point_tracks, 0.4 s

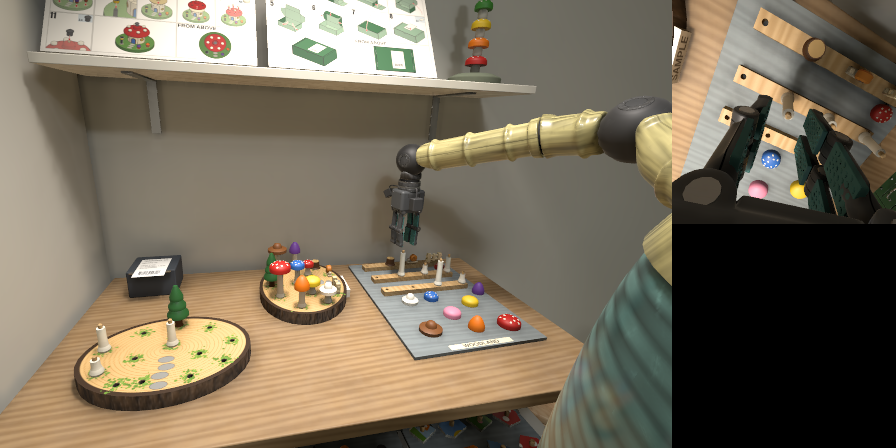R 202 42 1044, -4 96 28, 90 -8 42, 36. Base. Camera 480, 4 -96 -29
0: (406.8, 197.6, 1.010)
1: (395.0, 238.0, 1.032)
2: (410.5, 236.1, 1.055)
base: (0.000, 0.000, 0.000)

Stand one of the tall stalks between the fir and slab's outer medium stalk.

0: (407.3, 201.2, 1.016)
1: (395.7, 241.3, 1.039)
2: (411.1, 239.2, 1.062)
